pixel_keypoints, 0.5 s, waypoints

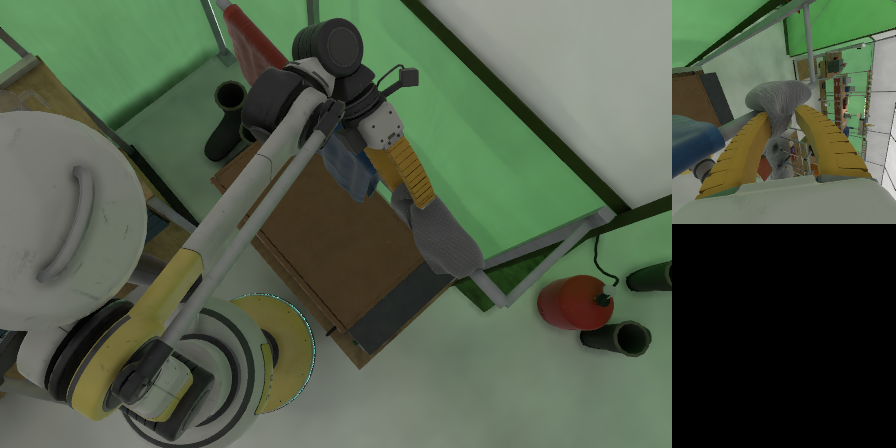R 123 -43 780, 52 70 49, 42 30 -86, 35. Camera 2287, 1 -20 -98

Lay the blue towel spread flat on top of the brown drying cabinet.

R522323465547409478566423487
